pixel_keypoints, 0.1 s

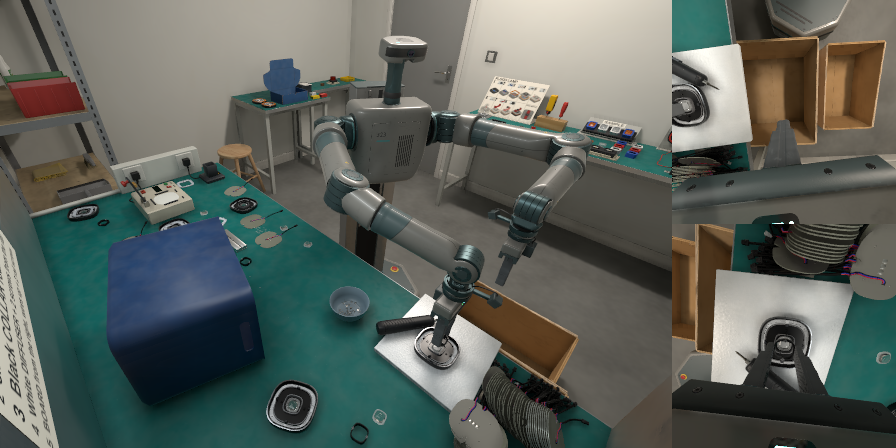R 285 303 888, -3 82 57, -68 40 -61, 37. L 496 170 986, -3 82 57, 66 -41 63, 0. Base. Camera 825, 2 -82 -57

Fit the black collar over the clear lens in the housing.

R613623504608660501599677506 L676536500 B500500500
